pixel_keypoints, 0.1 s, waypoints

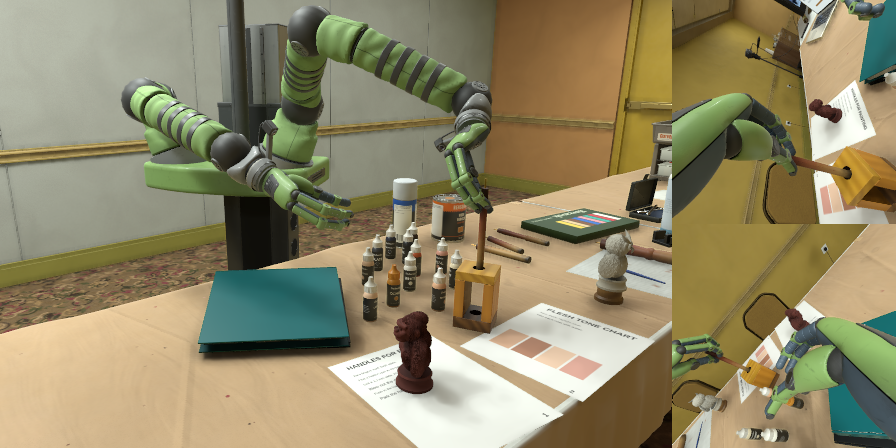R 14 -28 967, 93 32 21, 3 48 -88, 48, tips 15 9 146, 23 72 144, 6 73 144. L 249 -34 886, 28 91 -31, 64 6 76, 7, tips 15 -32 147, 23 -53 143, 6 -55 143. Camera 424, 0 -96 -27

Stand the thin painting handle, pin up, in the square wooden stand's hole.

R445444500506465497507488502t500501500i500500500m500500500 L619394507647486503641484510t501492500i499504498m500503499
